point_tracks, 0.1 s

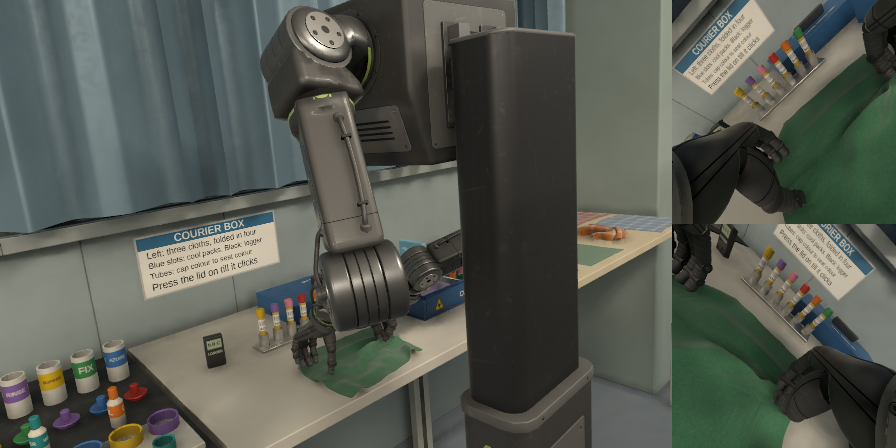R 109 252 1097, 8 98 20, -65 -11 75, 0, tips 15 37 101, 17 50 105, 3 49 104, -11 46 102, -23 47 92. L -28 277 982, 10 98 20, 63 9 -77, 44, tips 12 -11 105, 18 -67 105, 3 -68 105, -11 -68 102, -23 -70 92. Base. Camera 473, -10 -98 -19
0: (381.3, 285.2, 1.073)
1: (387.7, 337.9, 1.090)
2: (381.1, 335.4, 1.105)
3: (0.015, 0.037, 0.101)
4: (0.017, 0.050, 0.105)
5: (0.003, 0.049, 0.104)
6: (-0.011, 0.046, 0.102)
7: (-0.023, 0.047, 0.092)
10: (314.3, 305.7, 0.959)
11: (330.9, 367.8, 0.958)
12: (311.3, 357.8, 1.007)
13: (0.012, -0.011, 0.105)
14: (0.018, -0.067, 0.105)
15: (0.003, -0.068, 0.105)
16: (-0.011, -0.068, 0.102)
17: (-0.023, -0.070, 0.092)
base: (0.000, 0.000, 0.000)

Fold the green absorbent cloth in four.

0: (381.4, 285.4, 1.073)
1: (387.8, 338.1, 1.090)
2: (381.2, 335.6, 1.105)
3: (0.015, 0.048, 0.096)
4: (0.017, 0.039, 0.101)
5: (0.004, 0.045, 0.103)
10: (315.1, 310.4, 0.962)
11: (331.6, 372.7, 0.959)
12: (311.7, 362.4, 1.010)
13: (0.012, -0.010, 0.105)
16: (-0.011, -0.069, 0.102)
17: (-0.023, -0.069, 0.092)
